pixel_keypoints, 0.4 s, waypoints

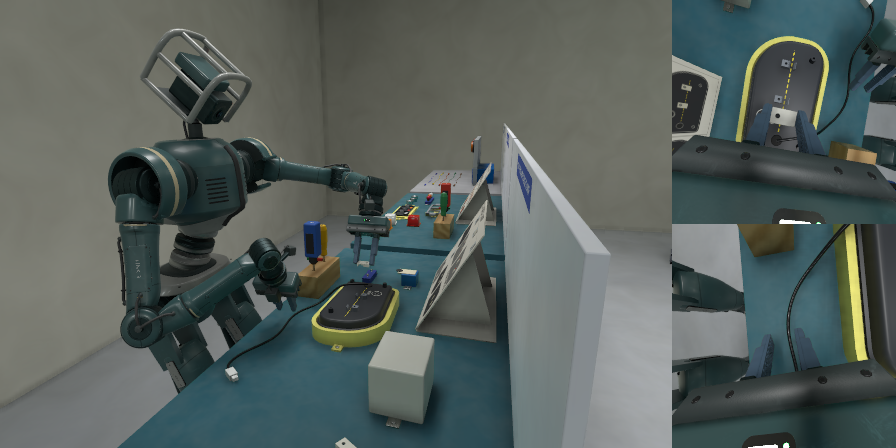R -134 220 1086, 16 71 68, 97 3 -26, 30. L 76 98 1094, -15 96 -23, -93 -6 36, 34. Base. Camera 524, -4 -97 -25

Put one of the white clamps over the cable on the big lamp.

R438580501441620501459622501 L533489500519551499535554501 B500500500
